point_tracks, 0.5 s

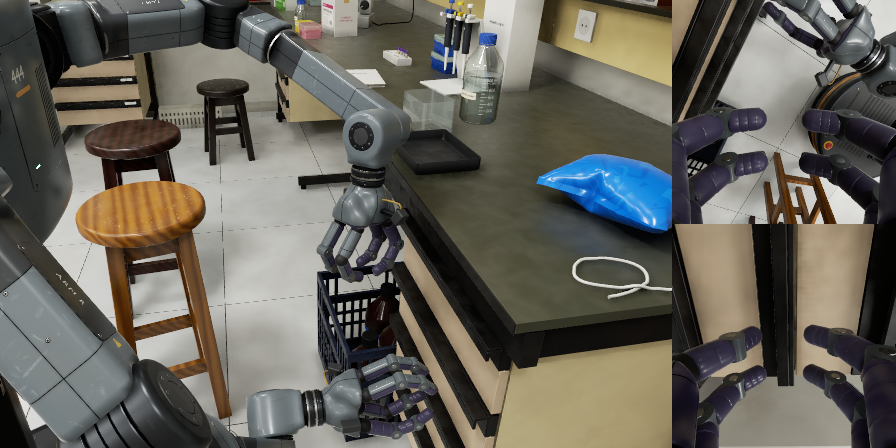R 151 296 960, 98 -8 18, 2 -88 -48, 39, tips 22 -30 176, 22 29 176, -22 29 176, -22 -29 176. L 43 95 1015, -7 94 35, -75 18 -63, 29, tips 22 24 156, 22 -24 156, -22 -24 156, -22 24 155. Camera 830, 1 -88 -48
0: (354.4, 401.2, 0.939)
1: (419.4, 404.0, 0.975)
2: (422.5, 379.2, 0.946)
3: (0.022, -0.030, 0.176)
4: (0.022, 0.029, 0.176)
5: (-0.022, 0.029, 0.176)
6: (-0.022, -0.029, 0.176)
10: (363.5, 213.3, 0.974)
11: (348.4, 277.4, 1.000)
12: (367.5, 271.1, 1.031)
13: (0.022, 0.024, 0.156)
14: (0.022, -0.024, 0.156)
15: (-0.022, -0.024, 0.156)
16: (-0.022, 0.024, 0.155)

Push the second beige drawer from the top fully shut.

0: (350.6, 401.8, 0.938)
1: (415.9, 404.8, 0.974)
2: (418.8, 378.9, 0.945)
3: (0.022, -0.031, 0.177)
4: (0.022, 0.031, 0.176)
5: (-0.022, 0.031, 0.176)
6: (-0.022, -0.031, 0.176)
10: (363.7, 213.3, 0.974)
11: (348.6, 277.4, 1.000)
12: (367.7, 271.0, 1.031)
